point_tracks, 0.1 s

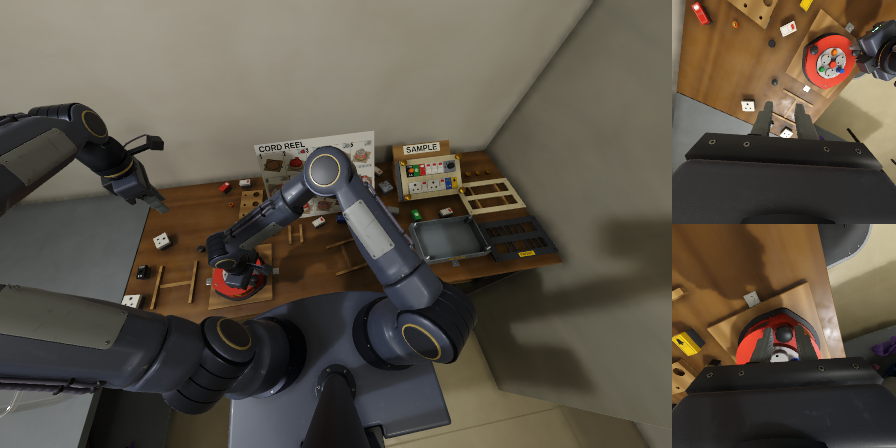R -264 173 721, 0 50 87, -16 85 -49, 31. L -452 -54 575, 0 50 87, 56 72 -41, 31. Base. Camera 1589, 0 -50 -87
0: (238.9, 264.0, 0.617)
1: (255.5, 269.2, 0.734)
2: (250.0, 284.7, 0.708)
10: (120.3, 168.9, 0.471)
11: (161.6, 208.8, 0.565)
12: (156.8, 195.2, 0.586)
base: (0.000, 0.000, 0.000)

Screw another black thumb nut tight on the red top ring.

0: (239.0, 264.1, 0.617)
1: (254.6, 272.2, 0.729)
2: (251.2, 281.6, 0.713)
10: (120.4, 168.8, 0.471)
11: (161.6, 208.8, 0.565)
12: (156.8, 195.2, 0.586)
